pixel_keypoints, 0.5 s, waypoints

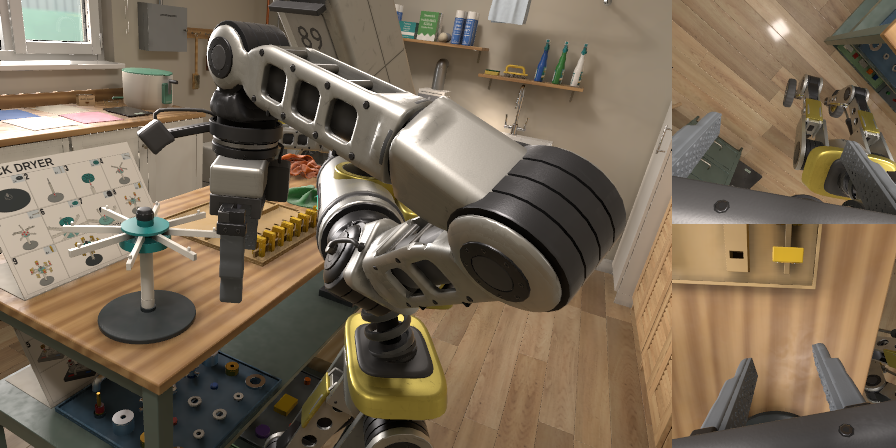R -248 -27 1257, -11 92 37, 97 18 -16, 52. L -103 41 523, -11 92 37, -4 -38 92, 110. Base. Camera 631, 11 -92 -37

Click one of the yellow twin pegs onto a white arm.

R426444581413500584434511572 L409393500 B500500500
